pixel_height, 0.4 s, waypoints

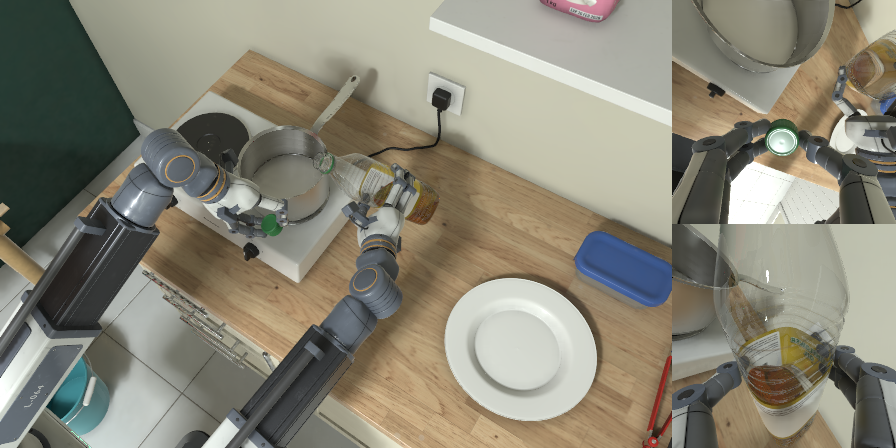R 22 883 598, 8 25 96, 70 -70 12, 74, tips 0 -46 145, 12 43 146, -12 46 147. L -174 846 506, 42 90 8, 91 -42 -2, 26, tips 0 22 145, 12 -22 146, -12 -22 146. Camera 1067, -6 86 51, 100 7 0

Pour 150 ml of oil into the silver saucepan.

R378166199492504485486t500533493i500472495m500472496 L253264125513523527485t500469485i500524490m500525490
